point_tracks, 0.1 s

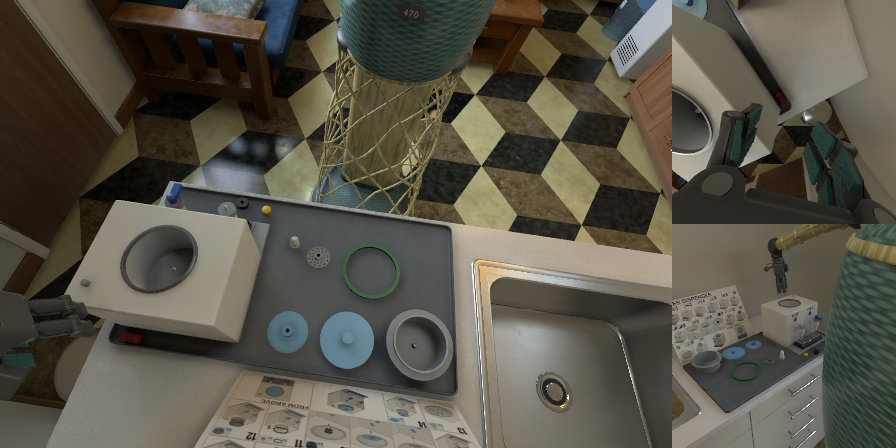R -390 152 436, -13 35 93, -83 47 -29, 65. Base. Camera 708, 6 -46 -88
0: (-34.7, 331.4, 0.324)
1: (81.7, 317.0, 0.448)
2: (12.9, 353.1, 0.423)
base: (0.000, 0.000, 0.000)

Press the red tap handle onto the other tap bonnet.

0: (-20.9, 358.3, 0.348)
1: (89.3, 341.2, 0.470)
2: (22.9, 362.7, 0.452)
